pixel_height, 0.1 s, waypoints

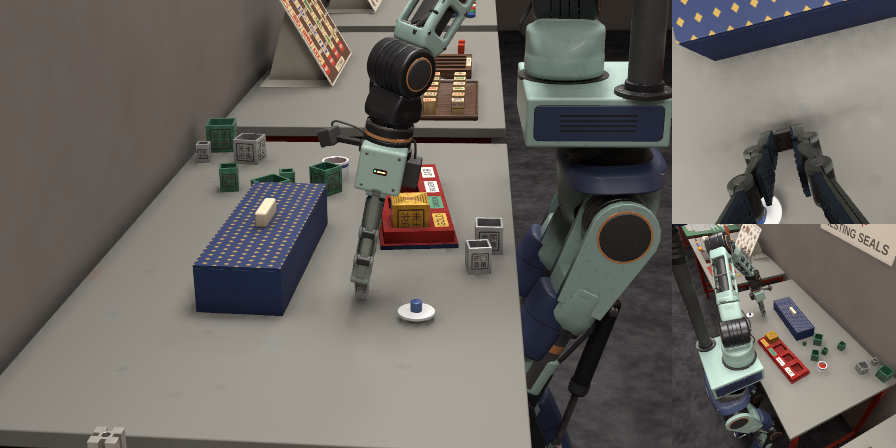R 21 560 1323, -19 98 1, 12 1 99, 17. Base. Camera 614, -1 35 94, 100 3 0

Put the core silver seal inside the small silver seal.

R354229098500502500483 B500501500
